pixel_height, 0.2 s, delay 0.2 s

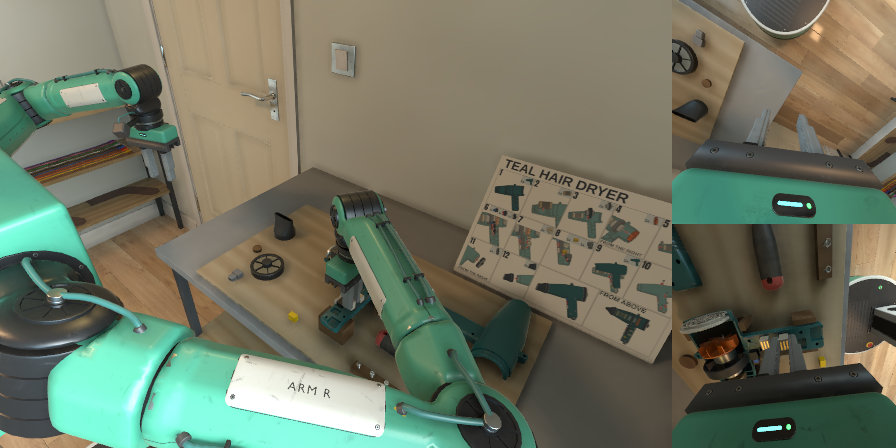R 40 563 530, -1 100 1, -64 0 -77, 13. L -413 442 818, 0 100 -1, -94 0 33, 40. Base. Camera 651, 1 58 81, 100 -2 0

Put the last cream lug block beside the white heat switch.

R350301079500500500496 L161172209 B500500500
